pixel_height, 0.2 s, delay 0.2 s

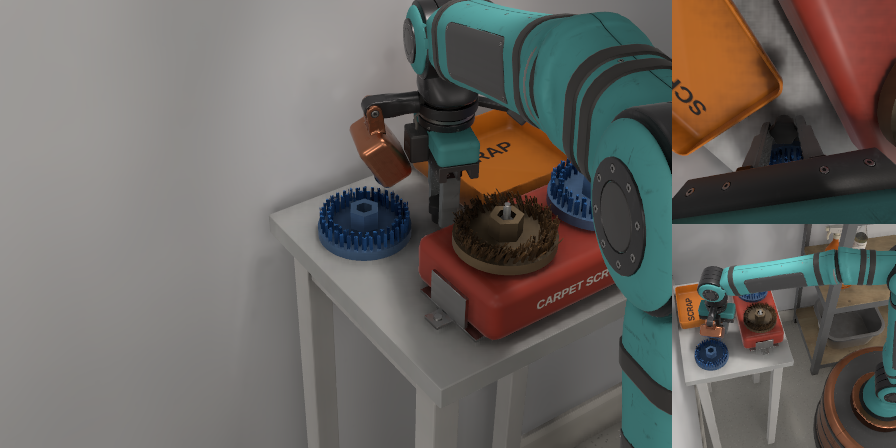R 103 725 1005, 0 100 0, 20 0 -98, 33. Camera 753, -2 60 80, 100 3 0

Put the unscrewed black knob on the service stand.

R442212018500500500491
